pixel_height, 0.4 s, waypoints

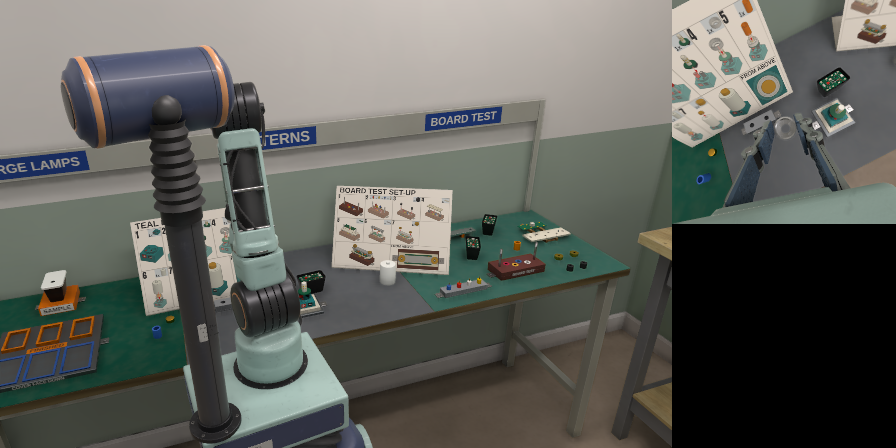R -244 717 1284, -5 81 58, 100 0 9, 37. Base. Camera 907, -1 42 91, 100 2 0

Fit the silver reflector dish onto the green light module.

R294260172500516500496 B500500500
